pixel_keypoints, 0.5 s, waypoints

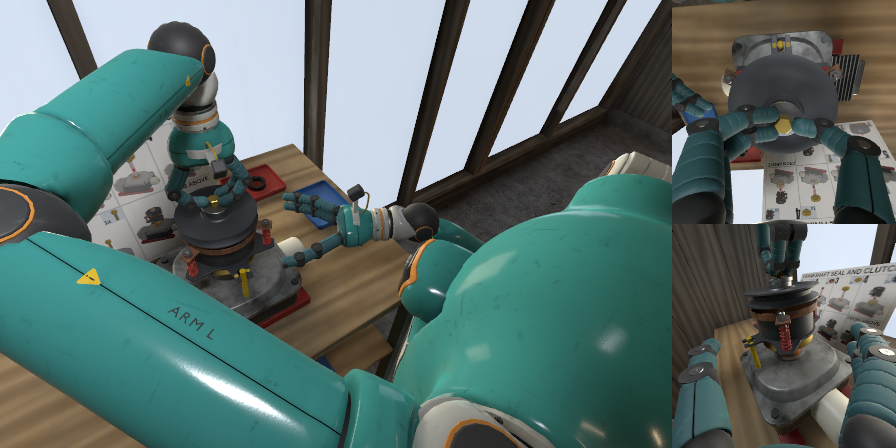R -83 9 674, -100 5 -7, -9 -66 75, 126, tips 0 -81 143, 12 79 144, -12 79 144. L -196 -33 615, -6 70 71, -87 31 -38, 12, tips 0 16 130, 12 -13 131, -12 -13 132. Base. Camera 708, 7 -70 -71

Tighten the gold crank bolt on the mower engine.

R519501500t500499499i500500500m500500500 L364372500373470504385466496t500497498i500505498m500502498 B500500500
